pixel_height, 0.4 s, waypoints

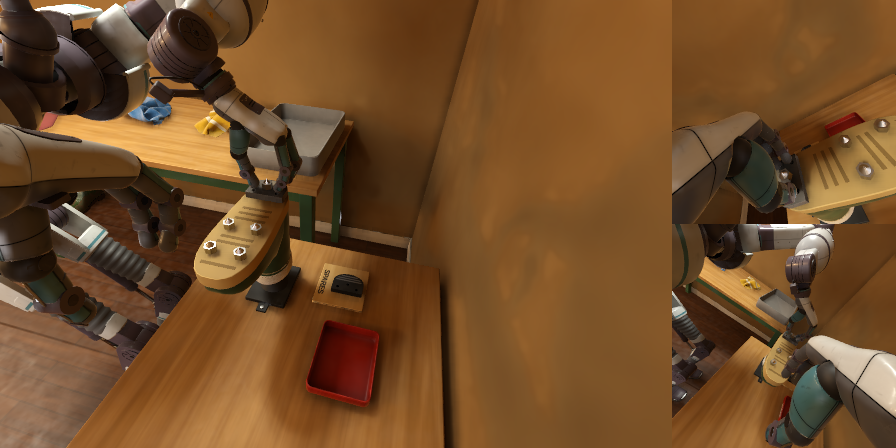R -202 237 208, 0 100 0, 23 0 97, 76, tips 21 10 154, 30 106 155, 6 106 154. L -121 329 530, 1 100 2, -100 1 6, 31, tips 22 -32 153, 33 -83 154, 9 -84 155. Camera 632, 3 64 77, 100 -5 0

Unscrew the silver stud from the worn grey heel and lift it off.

R120265395500500500501t500500500i500500500m500500500 L266179302499583500499t500500500i500500500m500500500
